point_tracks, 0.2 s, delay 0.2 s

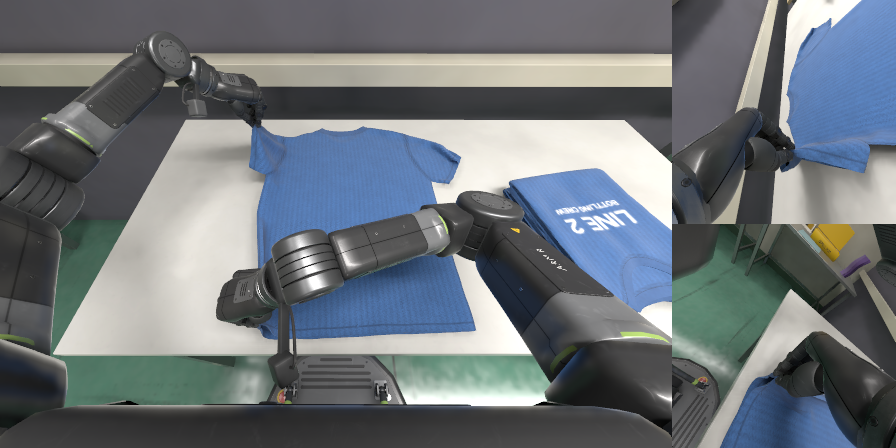R -142 169 436, -2 56 83, -100 -2 -1, 0, tips 13 41 124, 22 48 125, 3 49 126, -13 47 122, -27 49 110. L -207 -264 631, -1 29 96, -91 40 -14, 0, tips 14 -40 125, 23 -51 126, 3 -51 125, -13 -47 122, -28 -49 109. Base. Head 0 52. Camera 533, 0 -56 -83
0: (233.0, 297.5, 0.336)
1: (260.5, 318.4, 0.436)
2: (249.1, 318.2, 0.436)
3: (0.013, 0.041, 0.124)
4: (0.022, 0.048, 0.125)
5: (0.003, 0.049, 0.126)
6: (-0.013, 0.047, 0.122)
7: (-0.027, 0.049, 0.110)
10: (237.1, 80.7, 0.517)
11: (250.5, 121.6, 0.630)
12: (257.9, 118.9, 0.633)
13: (0.014, -0.040, 0.125)
14: (0.023, -0.051, 0.126)
15: (0.003, -0.051, 0.125)
16: (-0.013, -0.047, 0.122)
17: (-0.028, -0.049, 0.109)
base: (0.000, 0.000, 0.000)
head: (0.002, 0.906)

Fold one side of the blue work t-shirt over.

0: (246.2, 295.0, 0.329)
1: (270.0, 316.9, 0.429)
2: (258.4, 316.7, 0.429)
3: (0.021, 0.082, 0.099)
4: (0.018, 0.024, 0.112)
5: (0.006, 0.035, 0.118)
10: (256.1, 71.1, 0.499)
11: (266.3, 113.8, 0.613)
12: (274.1, 111.2, 0.616)
13: (0.017, -0.064, 0.116)
14: (0.020, -0.036, 0.119)
15: (0.004, -0.044, 0.122)
head: (0.002, 0.905)
